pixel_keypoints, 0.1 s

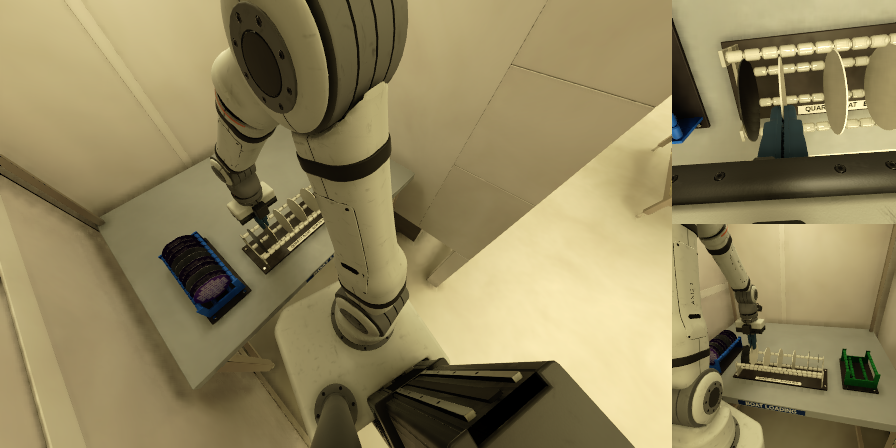R -212 -2 655, 1 55 84, 69 -61 39, 0. Camera 682, 0 -55 -84

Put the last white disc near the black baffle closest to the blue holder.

R415460509426501510429497505
